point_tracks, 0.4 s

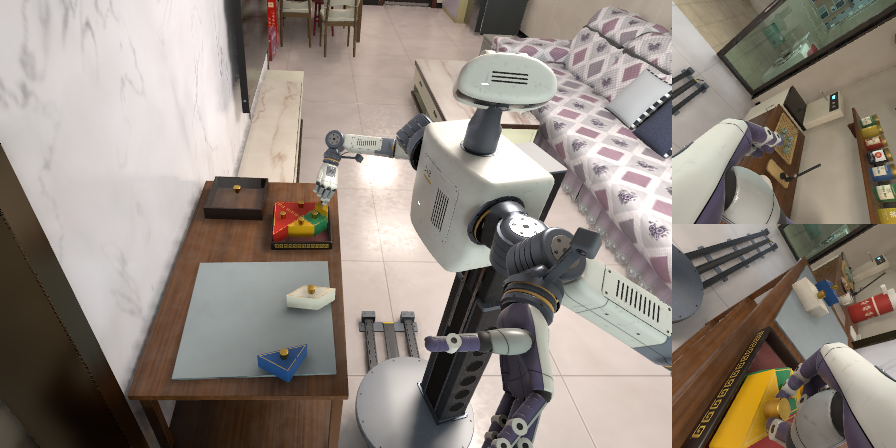R -48 -84 1605, -36 76 54, 8 60 -79, 7, tips 15 30 124, 16 60 125, 7 44 70, -10 38 59, -21 40 56. L 130 178 445, -92 27 -29, -37 -83 42, 96, tips 15 12 123, 21 -106 124, 4 -106 125, -13 -107 122, -28 -104 102. Base. Camera 1048, 5 -78 -63
0: (333.8, 173.5, 1.540)
1: (322.0, 198.1, 1.616)
2: (322.4, 202.2, 1.594)
3: (0.015, 0.030, 0.124)
4: (0.016, 0.060, 0.125)
5: (0.007, 0.044, 0.070)
6: (-0.010, 0.038, 0.059)
7: (-0.021, 0.040, 0.056)
10: (552.3, 354.8, 0.480)
11: (435.0, 343.1, 0.470)
12: (491.2, 455.9, 0.421)
13: (0.015, 0.012, 0.123)
14: (0.021, -0.106, 0.124)
15: (0.004, -0.106, 0.125)
16: (-0.013, -0.107, 0.122)
17: (-0.028, -0.104, 0.102)
base: (0.000, 0.000, 0.000)

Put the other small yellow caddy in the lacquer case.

0: (333.7, 178.1, 1.552)
1: (322.0, 202.8, 1.625)
2: (322.3, 205.9, 1.609)
3: (0.018, 0.059, 0.112)
4: (0.021, 0.033, 0.111)
5: (0.007, 0.044, 0.069)
6: (-0.010, 0.037, 0.059)
7: (-0.020, 0.039, 0.056)
10: (552.6, 355.0, 0.480)
11: (435.3, 343.2, 0.470)
12: (491.5, 456.1, 0.421)
